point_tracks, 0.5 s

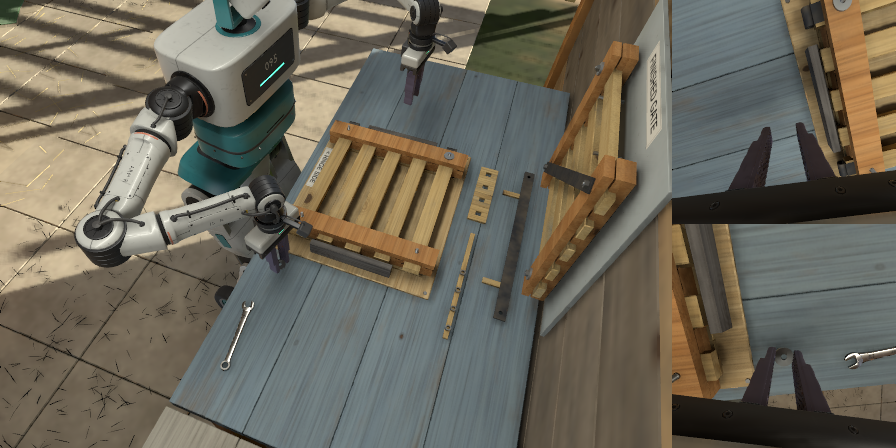R -137 93 1138, 0 58 81, -59 66 -47, 25. L 221 -375 1374, 0 59 81, -49 70 -51, 36. Base. Camera 1023, 0 -58 -81
0: (273.1, 233.3, 1.041)
1: (284.5, 255.0, 1.149)
2: (272.5, 267.9, 1.128)
10: (416.6, 58.9, 1.276)
11: (406.7, 100.0, 1.359)
12: (414.6, 89.3, 1.388)
base: (0.000, 0.000, 0.000)

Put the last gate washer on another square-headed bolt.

0: (291.9, 193.6, 1.039)
1: (300.2, 220.2, 1.145)
2: (290.8, 230.0, 1.128)
